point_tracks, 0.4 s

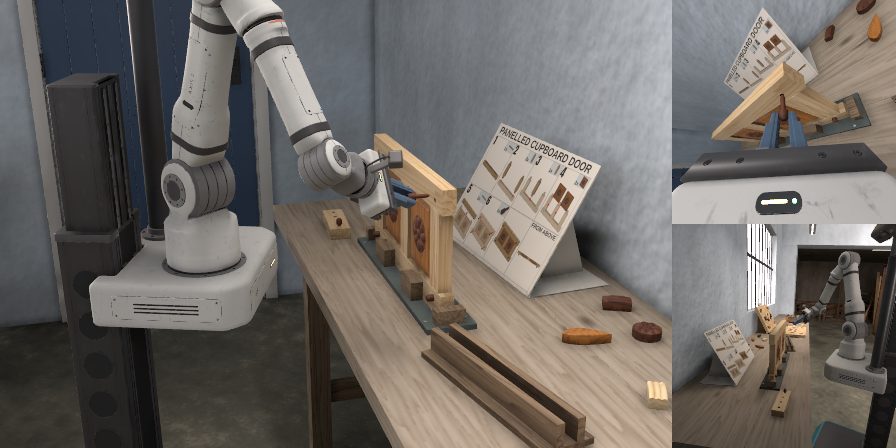R 128 -49 1580, 66 21 72, 17 89 -42, 12. Base. Camera 739, -2 -94 -33
0: (363.7, 180.1, 1.493)
1: (403.6, 188.5, 1.587)
2: (407.3, 204.2, 1.573)
base: (0.000, 0.000, 0.000)

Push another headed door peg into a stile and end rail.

0: (364.1, 185.8, 1.514)
1: (403.8, 196.6, 1.605)
2: (406.1, 206.2, 1.597)
